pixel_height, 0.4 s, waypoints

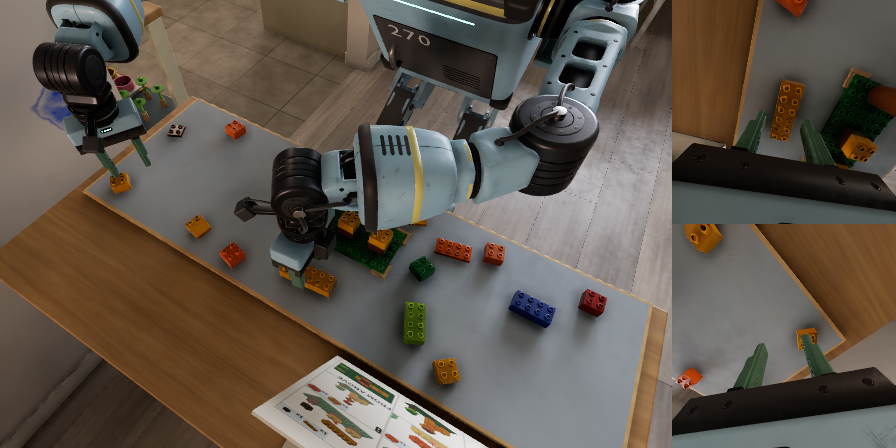R -385 584 538, 1 100 1, -88 1 -48, 48. L -42 602 330, 0 100 0, 44 0 90, 48. Base. Camera 660, 1 82 57, 100 -1 0

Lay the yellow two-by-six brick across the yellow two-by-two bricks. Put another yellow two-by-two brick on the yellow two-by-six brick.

R116167056500511501500 L306266057 B499500500
